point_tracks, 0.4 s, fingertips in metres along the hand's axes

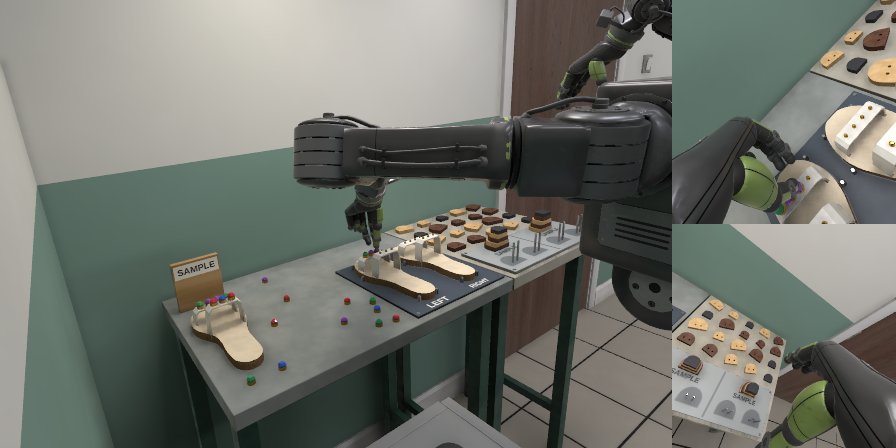R 574 -278 976, 7 95 31, -44 -25 86, 96, tips 15 -12 123, 21 106 124, 4 106 125, -13 107 122, -28 104 102. L 91 40 1012, 15 93 32, 28 27 -92, 16, tips 14 -31 124, 24 -62 126, 6 -62 126, -10 -41 66, -22 -40 59. Camera 424, -7 -95 -30
0: (587.4, 48.2, 0.940)
1: (606.3, 103.6, 0.926)
2: (559.0, 103.6, 1.026)
3 thumb: (0.015, -0.012, 0.123)
4 index: (0.021, 0.106, 0.124)
5 middle: (0.004, 0.106, 0.125)
6 ring: (-0.013, 0.107, 0.122)
7 little: (-0.028, 0.104, 0.102)
10: (366.4, 192.2, 0.974)
11: (375.6, 242.1, 0.996)
12: (370.2, 237.5, 1.029)
13 thumb: (0.014, -0.031, 0.124)
14 index: (0.024, -0.062, 0.126)
15 middle: (0.006, -0.062, 0.126)
16 ring: (-0.010, -0.041, 0.066)
17 little: (-0.022, -0.040, 0.059)

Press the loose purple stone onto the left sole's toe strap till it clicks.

0: (586.2, 48.6, 0.942)
1: (605.2, 103.9, 0.928)
2: (558.1, 103.9, 1.028)
10: (366.2, 191.1, 0.974)
11: (375.3, 241.2, 0.995)
12: (369.9, 236.7, 1.028)
13 thumb: (0.015, -0.031, 0.125)
14 index: (0.024, -0.063, 0.126)
17 little: (-0.021, -0.039, 0.060)
